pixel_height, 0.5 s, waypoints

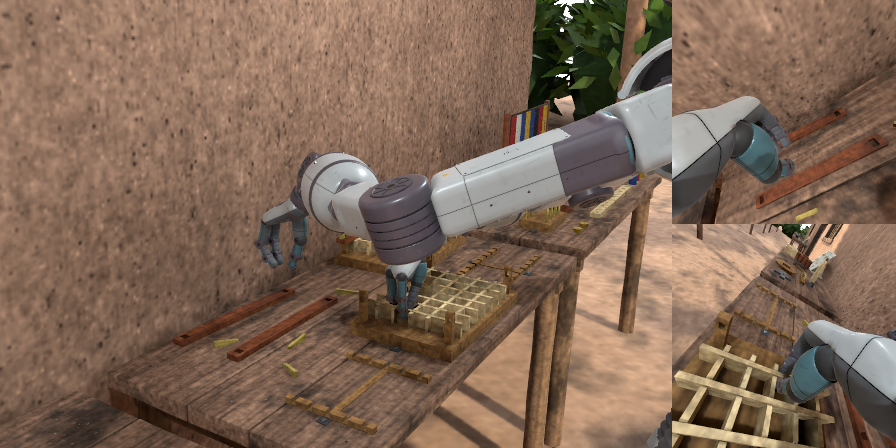R 162 690 1550, 0 100 -4, -69 -3 -73, 0, tips 21 45 152, 25 67 155, 9 56 79. L -118 580 1585, -1 100 0, 84 1 -55, 22, tips 21 -37 153, 30 -79 155, 6 -79 154. Base. Camera 754, 0 30 95, 100 0 0

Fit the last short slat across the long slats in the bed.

R404309064500500500500t500499500i500501500m500500500 L284273138500500500516t500509500i500492500m500491500 B500500500
